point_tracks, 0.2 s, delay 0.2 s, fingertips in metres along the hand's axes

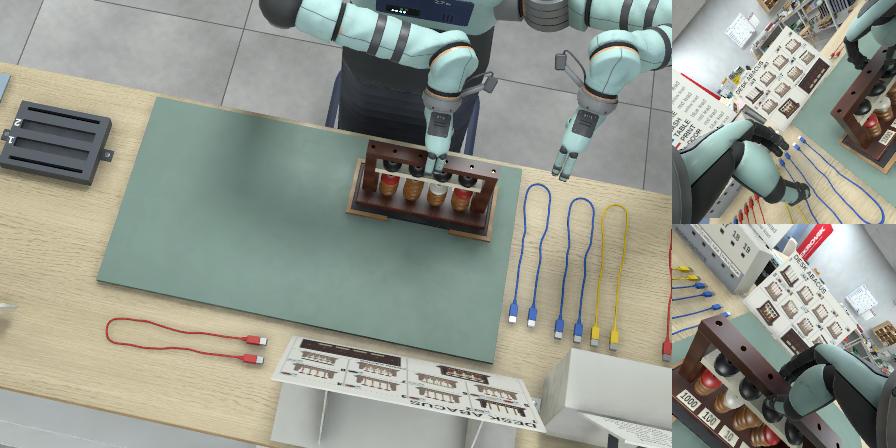R 175 -112 1749, -4 41 91, -21 89 -41, 19, tips 13 24 104, 17 55 105, 4 56 105. L 390 -114 1696, -3 40 92, 35 -85 38, 49, tips 13 -9 105, 18 -70 105, 3 -70 106. Base. Camera 2583, 3 -40 -92
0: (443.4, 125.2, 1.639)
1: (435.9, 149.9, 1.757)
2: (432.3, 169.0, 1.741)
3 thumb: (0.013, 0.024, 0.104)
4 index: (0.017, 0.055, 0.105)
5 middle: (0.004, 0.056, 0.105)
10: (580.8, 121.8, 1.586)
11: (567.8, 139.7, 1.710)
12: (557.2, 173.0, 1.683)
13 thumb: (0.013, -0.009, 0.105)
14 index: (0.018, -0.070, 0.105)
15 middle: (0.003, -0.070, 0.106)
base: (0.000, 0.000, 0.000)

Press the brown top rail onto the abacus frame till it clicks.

0: (443.7, 124.3, 1.635)
1: (435.3, 152.5, 1.749)
2: (433.1, 164.3, 1.739)
3 thumb: (0.020, 0.067, 0.077)
4 index: (0.017, 0.027, 0.090)
5 middle: (0.004, 0.038, 0.097)
10: (580.9, 122.1, 1.586)
11: (567.8, 140.1, 1.709)
12: (557.3, 173.4, 1.682)
